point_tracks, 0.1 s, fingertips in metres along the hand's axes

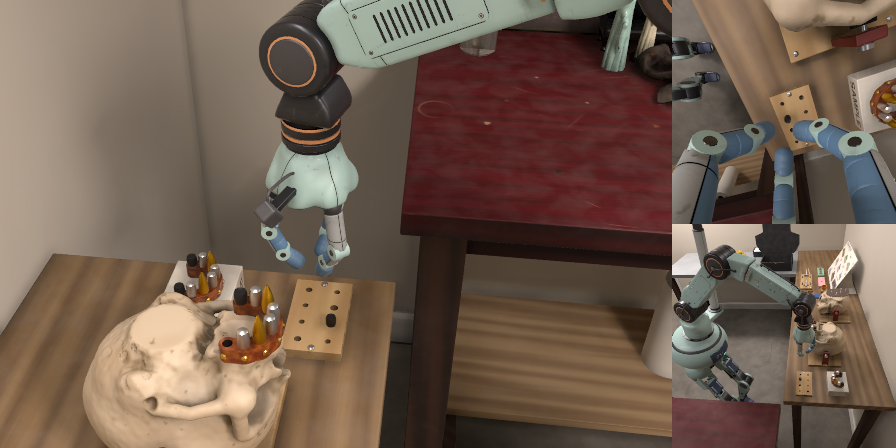R -24 35 910, 0 80 60, -55 -50 67, 20, tips 0 -18 147, 16 9 147, -15 9 146. Camera 742, 0 -80 -60
0: (310.9, 163.9, 0.838)
1: (322.8, 264.0, 0.896)
2: (304.0, 245.4, 0.923)
3 thumb: (0.000, -0.018, 0.147)
4 index: (0.016, 0.009, 0.147)
5 middle: (-0.015, 0.009, 0.146)

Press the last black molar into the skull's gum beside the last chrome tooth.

0: (321.7, 181.5, 0.885)
1: (331.0, 276.1, 0.943)
2: (315.4, 257.1, 0.971)
4 index: (0.015, 0.009, 0.147)
